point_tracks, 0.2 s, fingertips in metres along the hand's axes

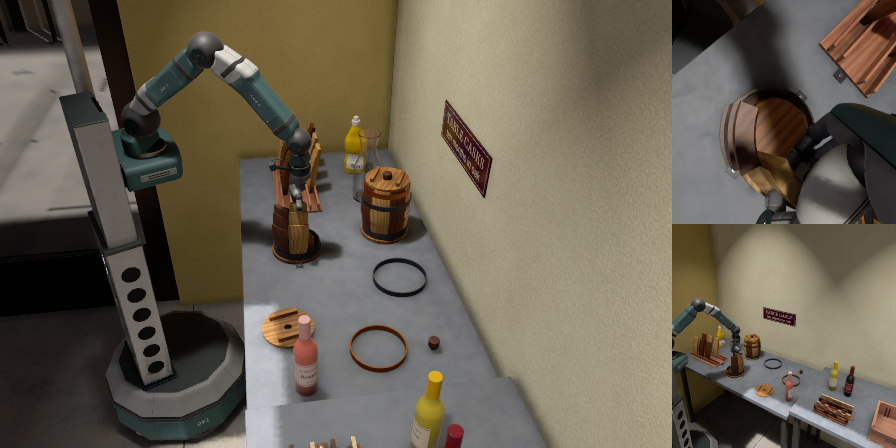R -115 -29 1739, 12 99 -2, -14 4 99, 10, tips 17 28 107, 18 60 106, 6 46 63. Base. Camera 1169, 1 -81 -58
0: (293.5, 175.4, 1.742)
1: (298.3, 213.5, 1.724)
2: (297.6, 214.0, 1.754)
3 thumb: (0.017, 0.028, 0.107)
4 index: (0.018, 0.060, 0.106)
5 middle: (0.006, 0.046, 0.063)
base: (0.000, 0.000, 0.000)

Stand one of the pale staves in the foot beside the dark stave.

0: (293.4, 179.9, 1.739)
1: (296.8, 218.3, 1.726)
2: (296.8, 218.6, 1.746)
3 thumb: (0.016, 0.033, 0.103)
4 index: (0.019, 0.056, 0.105)
5 middle: (0.006, 0.045, 0.063)
